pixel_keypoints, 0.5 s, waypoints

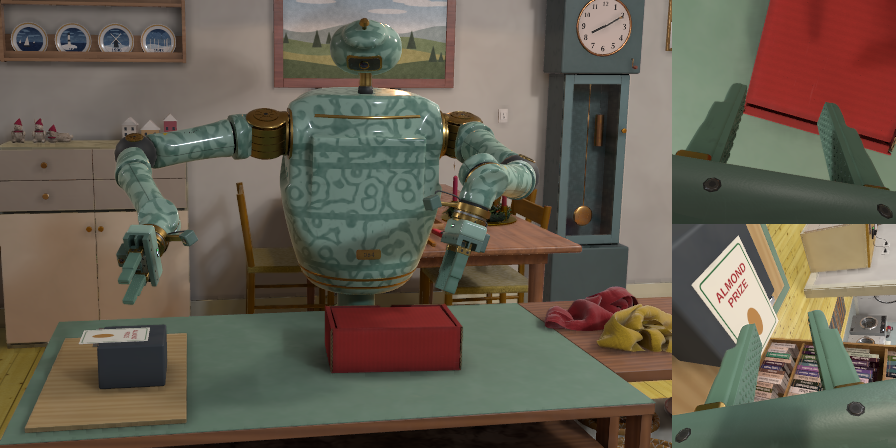R -371 115 1535, -11 58 -81, -3 -82 -58, 36. L 203 112 1588, -33 94 -2, -14 -3 99, 54. Base. Camera 545, 1 -98 -18

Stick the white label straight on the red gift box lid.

R285559504263629497259589501 L630497500603586500614591500 B500500500
